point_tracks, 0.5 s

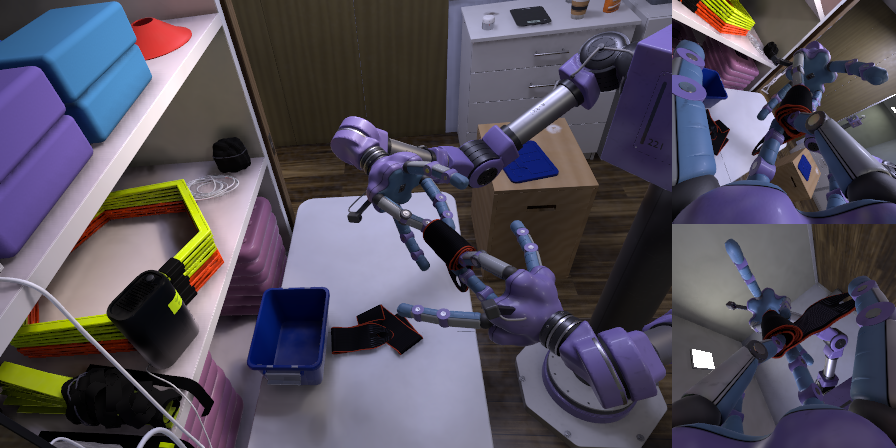R 188 6 812, 56 67 -49, 82 -37 43, 3, tips 0 -10 183, 117 0 177, 1 12 183, -115 0 177. L 216 71 772, -52 -42 75, -27 -74 -61, 2, tips 0 13 182, 131 0 169, 3 -9 183, -131 0 169. Camera 1140, -15 -71 -69
0: (397.5, 184.5, 0.871)
1: (434.1, 228.5, 0.807)
2: (443.3, 223.8, 0.817)
3: (0.000, -0.010, 0.183)
4: (0.117, 0.000, 0.177)
5: (0.001, 0.012, 0.183)
6: (-0.115, 0.000, 0.177)
10: (517.1, 302.6, 0.682)
11: (459.5, 259.6, 0.765)
12: (460.8, 268.5, 0.779)
13: (0.000, 0.013, 0.182)
14: (0.131, 0.000, 0.169)
15: (0.003, -0.009, 0.183)
16: (-0.131, 0.000, 0.169)

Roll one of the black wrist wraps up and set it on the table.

0: (397.6, 184.6, 0.871)
1: (434.8, 228.3, 0.807)
2: (442.8, 224.2, 0.816)
3: (0.000, 0.004, 0.175)
4: (0.115, 0.000, 0.177)
5: (0.000, -0.007, 0.173)
10: (517.0, 302.5, 0.682)
11: (459.2, 258.2, 0.763)
12: (461.0, 269.6, 0.781)
13: (0.000, 0.018, 0.179)
14: (0.144, 0.000, 0.160)
15: (0.000, -0.017, 0.180)
16: (-0.143, 0.000, 0.161)
